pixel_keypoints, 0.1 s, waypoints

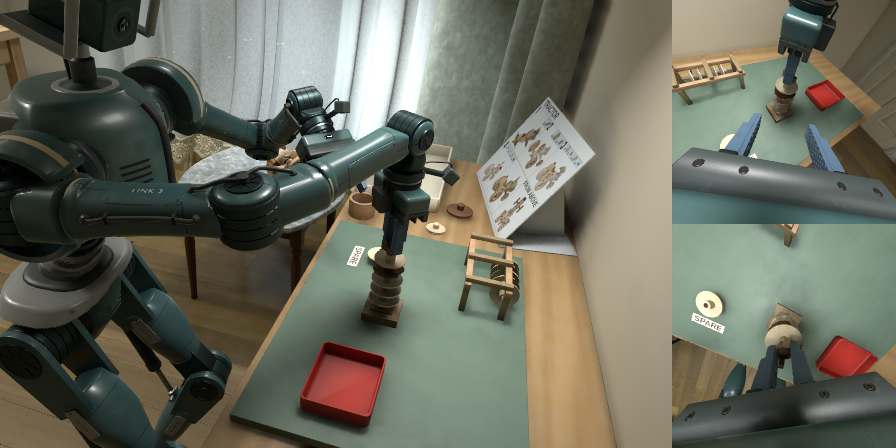R 101 36 926, -7 86 51, 41 49 -77, 18. L 20 -68 1014, 41 87 -28, -83 23 -50, 62. Base. Camera 1527, 7 -85 -51

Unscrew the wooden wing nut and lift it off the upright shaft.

R564438500553514514558544484 L485371500 B500500500
